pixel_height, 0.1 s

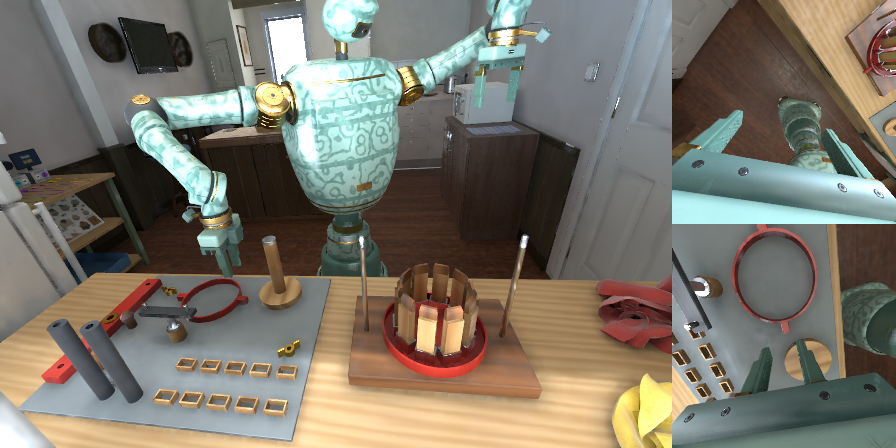R -294 413 602, -1 100 1, 16 -1 99, 35. L 403 116 836, 0 100 0, -89 0 -45, 110. Base. Camera 543, -4 47 88, 100 9 0

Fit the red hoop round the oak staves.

R232269120 L494099427 B500500500
